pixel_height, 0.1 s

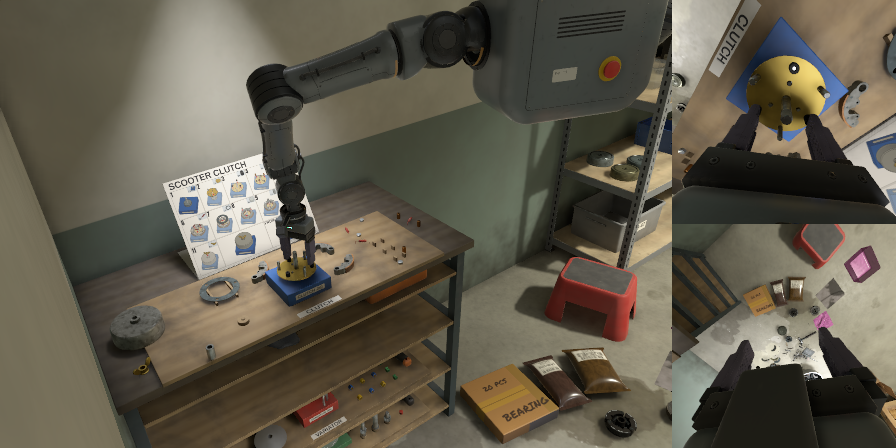R 814 539 1646, 0 100 0, 98 0 21, 94. L -158 800 1208, 1 100 0, -89 1 45, 66. Base. Camera 899, -3 50 86, 100 7 0

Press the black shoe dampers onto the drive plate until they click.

R603092361500500500500 L299256098500500500499 B500500500
